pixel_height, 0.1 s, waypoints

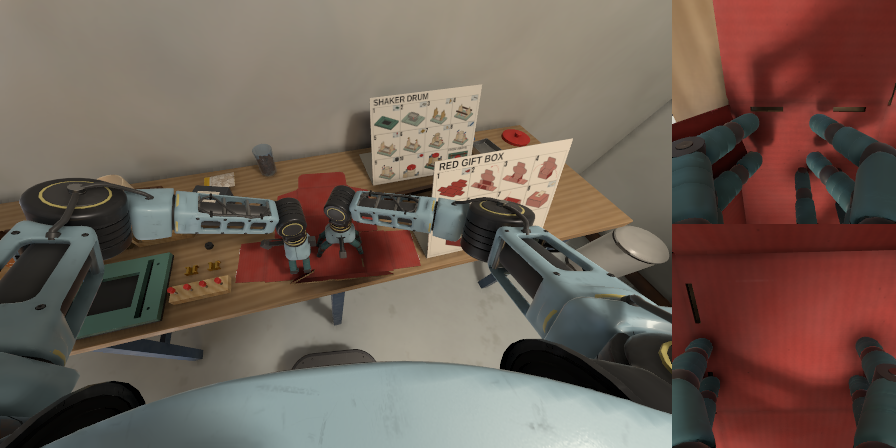R 12 636 336, 0 100 0, -100 0 -9, 112, tips 19 -66 131, 19 66 131, -19 66 131, -19 -66 131. L -102 622 288, 1 100 0, -9 0 100, 40, tips 19 28 131, 19 -28 131, -19 -27 131, -19 28 131. Base. Head -5 56. Camera 650, 0 83 56, 100 0 0

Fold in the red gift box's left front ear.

R339249003501499500489t500505501i500492502m500494502r500505502 L301259027500500500499t500500499i500501500m500497500r500500500 B500499500 E502500
